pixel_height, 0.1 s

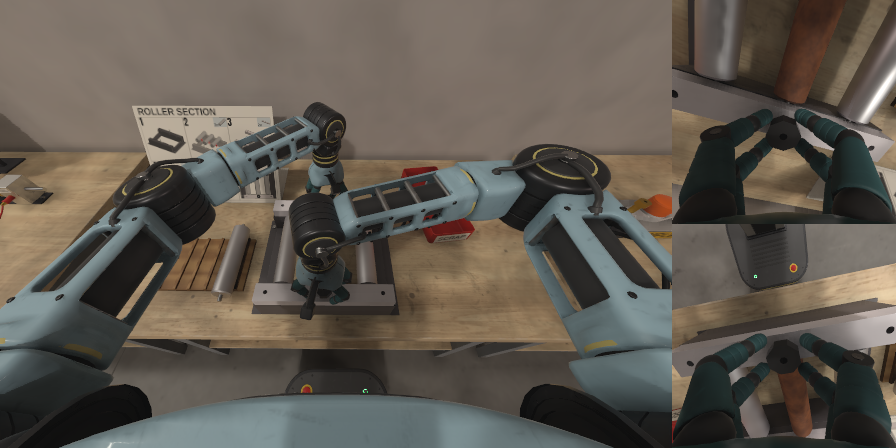R -27 458 176, 0 100 0, -98 0 19, 33, tips 18 -25 131, 19 24 130, -19 24 131, -19 -24 131. L -24 459 432, 0 100 0, -96 0 -29, 22, tips 19 18 131, 19 -20 131, -19 -20 131, -19 20 131. Base. Head 0 53. Camera 585, 0 80 60, 100 0 0

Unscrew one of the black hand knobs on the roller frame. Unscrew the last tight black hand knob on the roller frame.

R322288127500500500504t500499500i500502500m500503500r500498500 L326199126500500500516t500508500i500493500m500491499r500510500 B500500500
